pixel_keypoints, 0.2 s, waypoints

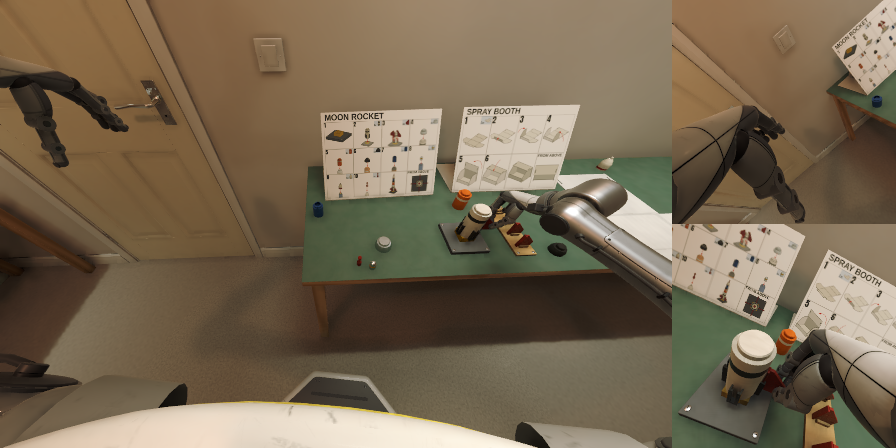R 472 -7 683, -19 62 77, 2 -78 63, 5, tips 16 36 134, 25 57 136, 6 58 135, -11 47 60. L -442 -151 406, 0 65 76, -9 75 -65, 104, tips 9 10 133, 25 -112 135, 7 -113 135, -11 -113 131. Base. Camera 592, 0 -65 -76

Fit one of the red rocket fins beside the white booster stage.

R698441468666493465660478479t499493500i500510500m500509500r500498505 L188256499227403500282351500 B500501500
